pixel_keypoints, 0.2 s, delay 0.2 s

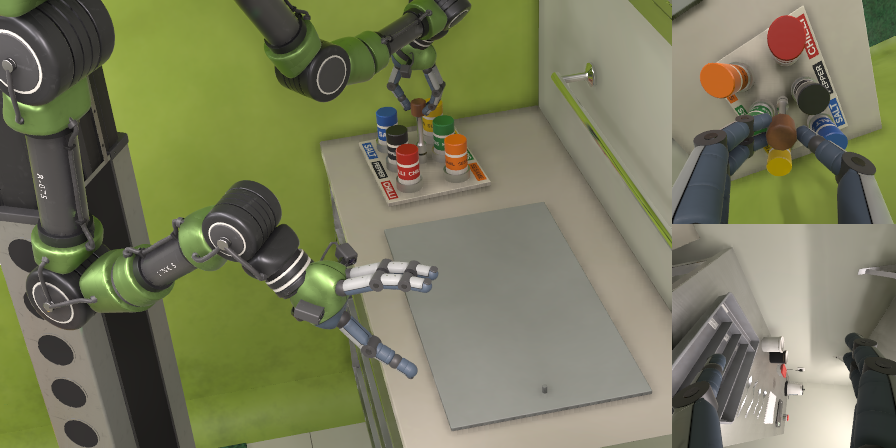R 90 117 1298, 93 30 -23, 9 -77 -63, 126, tips 0 -75 146, 12 74 147, -12 74 147. L 165 -243 2258, 10 81 57, -93 -13 35, 26, tips 0 21 145, 12 -22 147, -12 -21 147. Base. Camera 1246, -10 -82 -57

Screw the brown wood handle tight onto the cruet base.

R481600500568712500583579500i500500500m500500500 L576241501578316501582324499t500461474i500535482m500533483 B500500500
